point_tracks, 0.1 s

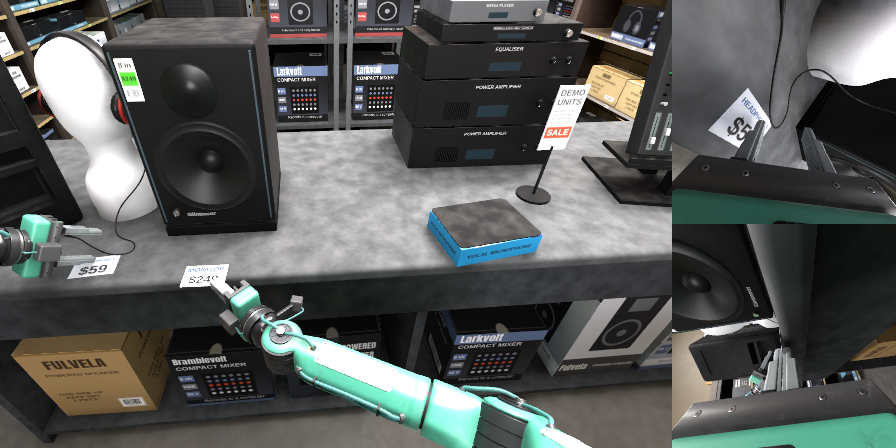R -243 127 753, -73 -43 54, 0 78 62, 0. L -522 45 780, 44 4 90, 29 -95 -10, 50. Camera 561, 0 -79 -61
0: (252.1, 317.9, 0.689)
1: (215.7, 281.5, 0.747)
2: (217.7, 288.0, 0.759)
10: (21.5, 245.4, 0.672)
11: (93.2, 228.6, 0.776)
12: (85.9, 259.8, 0.783)

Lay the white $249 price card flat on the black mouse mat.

0: (254.2, 314.1, 0.680)
1: (217.4, 277.8, 0.739)
2: (219.3, 284.6, 0.751)
10: (21.6, 245.3, 0.672)
11: (93.3, 228.6, 0.776)
12: (86.0, 259.8, 0.783)
